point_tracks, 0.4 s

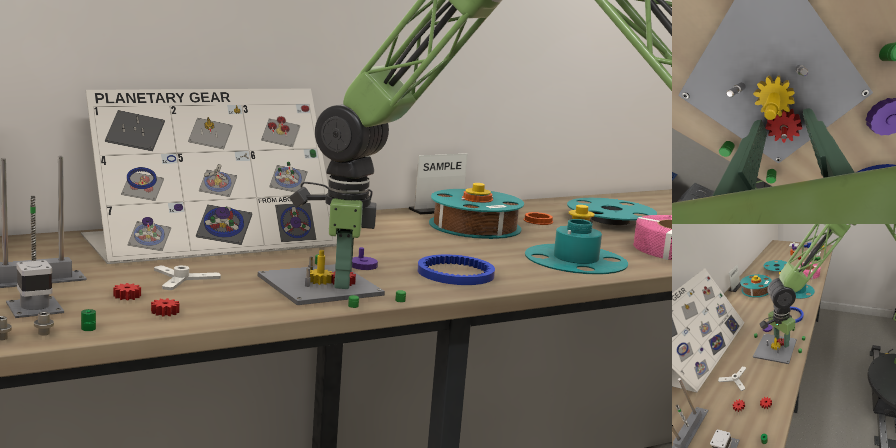R 11 91 1681, -6 97 25, 7 -25 97, 49. Base. Camera 521, 6 -97 -25
0: (346.5, 206.9, 1.651)
1: (340.6, 286.7, 1.648)
2: (343.3, 273.7, 1.714)
base: (0.000, 0.000, 0.000)

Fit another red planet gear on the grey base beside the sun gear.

0: (345.4, 184.7, 1.640)
1: (339.2, 265.5, 1.635)
2: (342.6, 252.4, 1.706)
